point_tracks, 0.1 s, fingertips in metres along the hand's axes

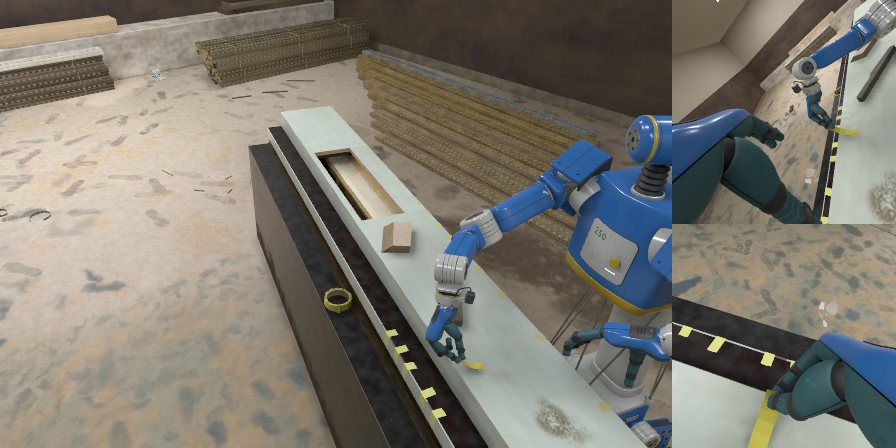R 299 327 1301, 56 81 15, -83 54 14, 0, tips 15 39 124, 17 51 126, 6 44 73. L 498 265 1004, -22 74 63, 83 48 -28, 96, tips 15 12 123, 21 -106 124, 4 -106 125. Base. Camera 1786, 0 -84 -54
0: (430.6, 317.6, 1.283)
1: (460.2, 354.0, 1.299)
2: (453.2, 358.2, 1.302)
3 thumb: (0.015, 0.039, 0.124)
4 index: (0.017, 0.051, 0.126)
5 middle: (0.006, 0.044, 0.073)
10: (635.0, 323.6, 0.928)
11: (628.3, 380.4, 0.988)
12: (569.0, 346.2, 1.020)
13 thumb: (0.015, 0.012, 0.123)
14 index: (0.021, -0.106, 0.124)
15 middle: (0.004, -0.106, 0.125)
base: (0.000, 0.000, 0.000)

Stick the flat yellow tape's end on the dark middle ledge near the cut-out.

0: (434.1, 311.2, 1.272)
1: (461.1, 349.6, 1.292)
2: (453.9, 353.5, 1.293)
3 thumb: (0.016, 0.050, 0.120)
4 index: (0.018, 0.040, 0.121)
5 middle: (0.006, 0.044, 0.070)
10: (635.2, 323.5, 0.928)
11: (628.4, 380.4, 0.988)
12: (569.2, 346.2, 1.020)
